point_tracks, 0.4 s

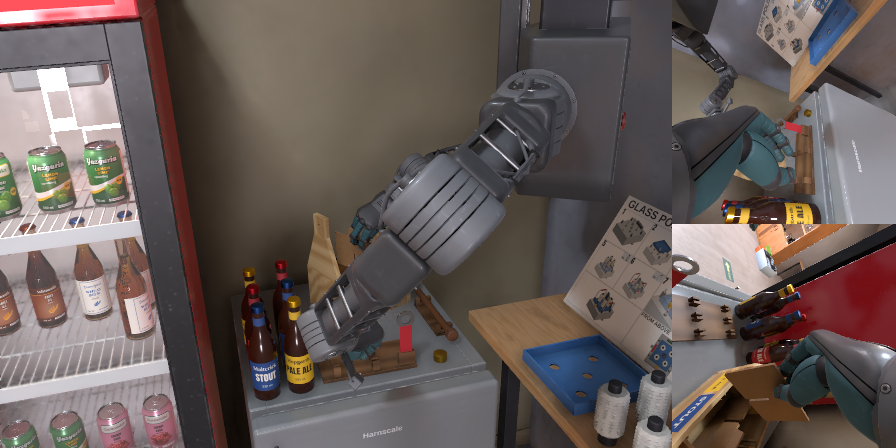R 64 46 1478, -37 69 62, -70 24 -68, 0, tips 15 40 124, 24 54 125, 6 54 125, -10 44 55. L 36 246 1107, -18 60 78, -74 44 -51, 15, tips 15 -32 124, 24 -62 125, 7 -62 125, -10 -41 66. Base. Camera 843, -6 -92 -39
0: (381.0, 207.4, 1.404)
1: (363.4, 240.6, 1.485)
2: (358.1, 242.6, 1.471)
3: (0.015, 0.040, 0.124)
4: (0.024, 0.054, 0.125)
5: (0.006, 0.054, 0.125)
6: (-0.010, 0.044, 0.055)
10: (368.7, 325.5, 1.014)
11: (347.2, 360.6, 1.098)
12: (361.0, 350.2, 1.116)
13: (0.015, -0.032, 0.124)
14: (0.024, -0.062, 0.125)
15: (0.007, -0.062, 0.125)
16: (-0.010, -0.041, 0.066)
base: (0.000, 0.000, 0.000)

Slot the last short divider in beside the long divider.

0: (369.1, 209.9, 1.439)
1: (354.8, 241.0, 1.525)
2: (348.8, 242.7, 1.514)
3: (0.017, 0.053, 0.119)
4: (0.022, 0.046, 0.122)
5: (0.005, 0.049, 0.122)
10: (368.6, 325.4, 1.014)
11: (347.1, 360.4, 1.099)
12: (360.9, 350.0, 1.117)
14: (0.024, -0.062, 0.126)
16: (-0.010, -0.041, 0.065)
